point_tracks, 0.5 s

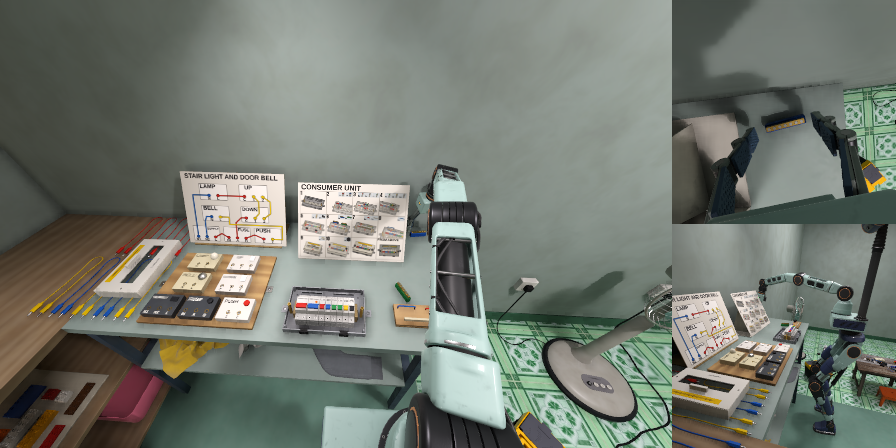R 365 14 974, 0 63 77, 100 -6 5, 87. Base. Camera 696, 0 -76 -65
0: (428.0, 207.3, 0.881)
1: (407.0, 227.0, 0.971)
2: (431.0, 225.5, 0.977)
base: (0.000, 0.000, 0.000)

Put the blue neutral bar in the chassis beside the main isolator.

0: (426.7, 211.7, 0.895)
1: (406.1, 230.7, 0.985)
2: (429.8, 229.2, 0.991)
